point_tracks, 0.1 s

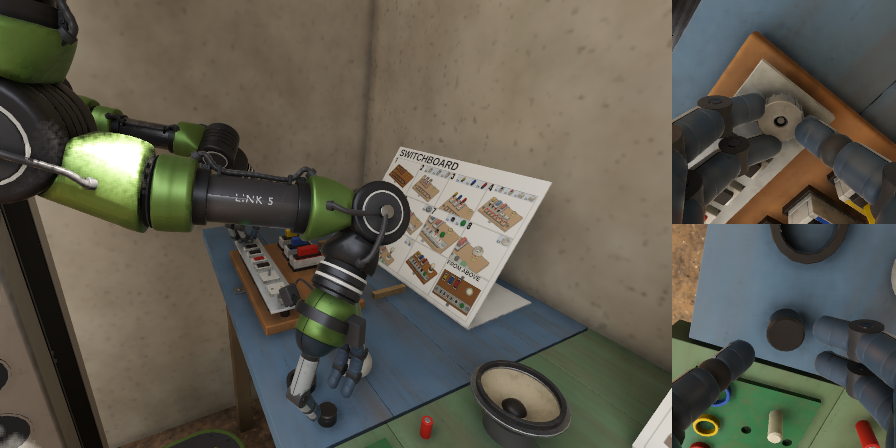R -11 217 439, -3 93 36, 63 -26 73, 34, tips 0 -26 146, 12 25 146, -12 25 146. L -214 29 852, -4 93 36, 50 -30 82, 11, tips 0 15 144, 12 -18 147, -12 -8 144. Base. Camera 1226, 3 -93 -36
0: (328.7, 314.4, 0.396)
1: (312.1, 407.3, 0.419)
2: (339.5, 380.7, 0.459)
3: (0.000, -0.026, 0.146)
4: (0.012, 0.025, 0.146)
5: (-0.012, 0.025, 0.146)
10: (245.4, 187.4, 0.809)
11: (252.6, 232.6, 0.865)
12: (243.7, 236.7, 0.839)
13: (0.000, 0.015, 0.144)
14: (0.012, -0.018, 0.147)
15: (-0.012, -0.008, 0.144)
base: (0.000, 0.000, 0.000)

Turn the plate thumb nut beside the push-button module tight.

0: (328.3, 314.1, 0.396)
1: (311.8, 407.0, 0.420)
2: (339.3, 380.4, 0.459)
3: (0.000, -0.025, 0.146)
10: (244.2, 187.5, 0.809)
11: (250.4, 233.5, 0.860)
12: (243.5, 235.8, 0.845)
13: (0.000, -0.007, 0.133)
14: (0.012, 0.008, 0.135)
15: (-0.012, -0.002, 0.141)
